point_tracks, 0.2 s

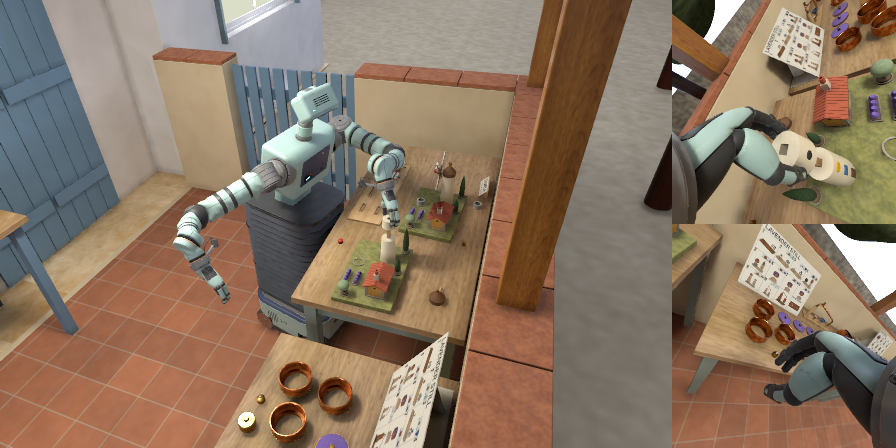R -362 228 1489, 10 77 63, 64 43 -64, 27, tips 13 19 104, 20 59 105, 5 59 105. L 193 -11 1700, 4 79 61, -41 -55 73, 42, tips 12 -11 105, 20 -66 105, 5 -66 105. Base. Camera 1231, -4 -80 -60
0: (210.8, 267.9, 1.413)
1: (217.4, 291.0, 1.504)
2: (224.5, 298.9, 1.473)
3: (0.013, 0.019, 0.104)
4: (0.020, 0.059, 0.105)
5: (0.005, 0.059, 0.105)
10: (389.3, 192.4, 1.627)
11: (384.2, 215.3, 1.723)
12: (392.5, 224.6, 1.678)
13: (0.012, -0.011, 0.105)
14: (0.020, -0.066, 0.105)
15: (0.005, -0.066, 0.105)
base: (0.000, 0.000, 0.000)

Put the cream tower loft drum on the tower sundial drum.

0: (210.8, 267.9, 1.414)
1: (217.3, 291.0, 1.504)
2: (224.5, 299.0, 1.473)
10: (389.2, 193.7, 1.629)
11: (385.1, 217.6, 1.720)
12: (391.4, 224.6, 1.685)
13: (0.013, -0.032, 0.101)
14: (0.019, -0.054, 0.103)
15: (0.005, -0.054, 0.102)
